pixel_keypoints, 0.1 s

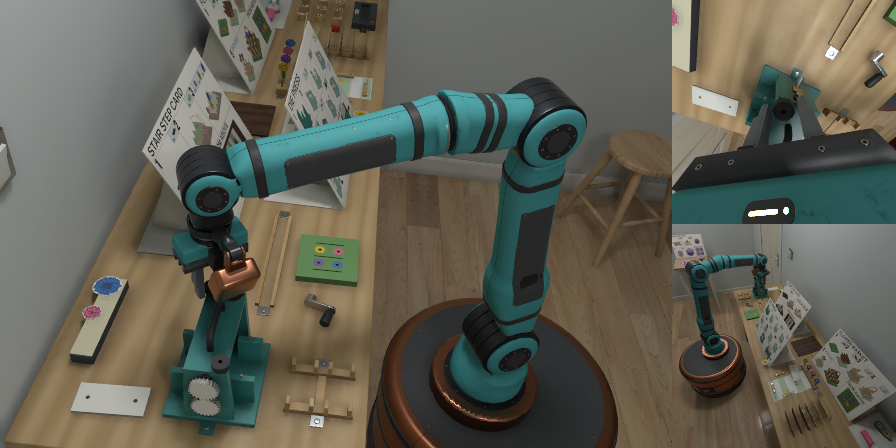R -209 104 1095, -9 75 66, 83 -30 46, 36. Camera 1783, 9 -74 -66

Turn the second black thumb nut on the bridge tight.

R374512499368605493385573506
